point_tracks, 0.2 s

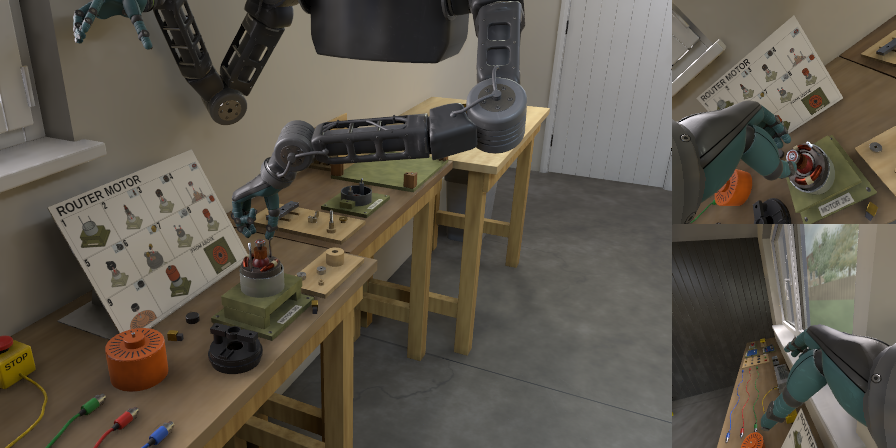R -411 -351 1177, 20 89 -40, -82 -7 -56, 96, tips 15 -12 123, 21 106 124, 4 106 125, -13 107 122. L -155 15 1266, 1 92 40, 89 17 -42, 29, tips 15 -24 125, 24 -69 125, 7 -69 126, -10 -40 66. Base. Camera 1548, -1 -92 -40
0: (111.6, -12.4, 1.225)
1: (146.0, 42.6, 1.210)
2: (82.7, 27.9, 1.144)
3: (0.015, -0.012, 0.123)
4: (0.021, 0.106, 0.124)
5: (0.004, 0.106, 0.125)
6: (-0.013, 0.107, 0.122)
10: (254.3, 173.7, 1.219)
11: (268.4, 232.5, 1.256)
12: (247.9, 228.2, 1.277)
13: (0.015, -0.024, 0.125)
14: (0.024, -0.069, 0.125)
15: (0.007, -0.069, 0.126)
16: (-0.010, -0.040, 0.066)
base: (0.000, 0.000, 0.000)

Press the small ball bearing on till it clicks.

10: (254.5, 173.0, 1.218)
11: (268.6, 231.8, 1.255)
12: (248.2, 227.5, 1.276)
